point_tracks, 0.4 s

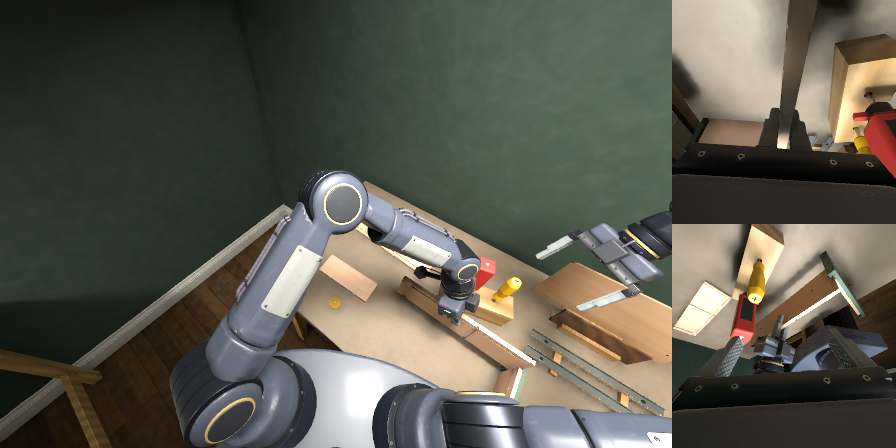R 482 117 528, -49 62 62, 18 76 -62, 110. L 318 246 653, 28 76 58, 64 -60 48, 12. Base. Camera 1582, 0 -63 -78
0: (631.4, 246.4, 0.454)
1: (540.9, 252.3, 0.569)
2: (586.7, 307.7, 0.488)
10: (456.3, 288.6, 0.583)
11: (458.6, 311.9, 0.661)
12: (453.7, 321.4, 0.645)
base: (0.000, 0.000, 0.000)

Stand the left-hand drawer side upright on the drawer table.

0: (631.4, 246.4, 0.454)
1: (540.9, 252.3, 0.568)
2: (586.7, 307.8, 0.488)
10: (449.8, 296.6, 0.618)
11: (451.9, 319.5, 0.692)
12: (448.9, 325.3, 0.682)
